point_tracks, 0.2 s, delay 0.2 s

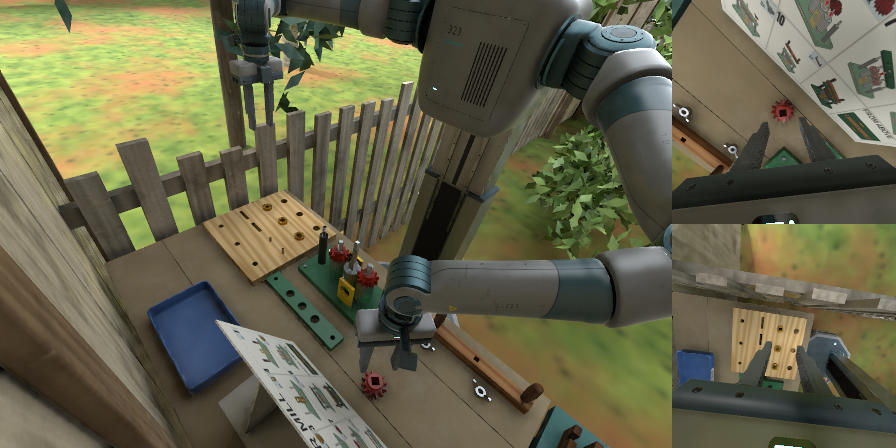R -215 -290 892, -9 75 66, 73 -40 55, 45. L 88 283 630, -8 74 66, -99 1 -13, 55. Base. Camera 683, 9 -75 -66
0: (256.9, 78.0, 0.813)
1: (250.2, 124.6, 0.874)
2: (269.8, 119.7, 0.910)
10: (390.1, 332.1, 0.551)
11: (360.1, 363.6, 0.625)
12: (396.0, 361.1, 0.635)
base: (0.000, 0.000, 0.000)

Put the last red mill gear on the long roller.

0: (256.9, 78.1, 0.814)
1: (250.2, 124.7, 0.874)
2: (269.7, 119.7, 0.910)
10: (389.0, 344.3, 0.562)
11: (359.6, 373.7, 0.637)
12: (395.2, 372.2, 0.645)
